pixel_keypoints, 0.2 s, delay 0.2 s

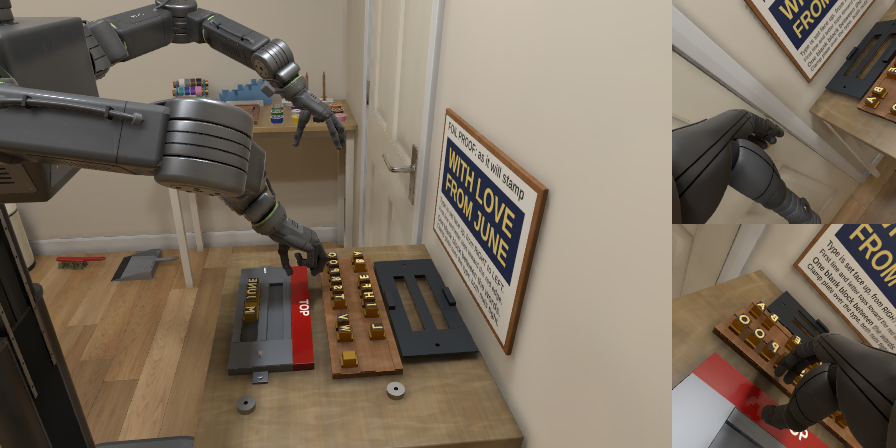R -65 86 898, 0 89 46, 99 -6 10, 32, tips 13 17 105, 20 61 105, 6 62 105, -9 34 56, -18 33 50. L -42 -182 1072, 0 88 47, -99 -8 14, 81, tips 13 10 103, 18 -89 104, 3 -90 105, -11 -90 102, -24 -88 86. Base. Camera 555, 0 -88 -47

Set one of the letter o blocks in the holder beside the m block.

R497461561482543559511541558t500500500i500500500m500500500r500500500l501500499 L480298500 B500500500
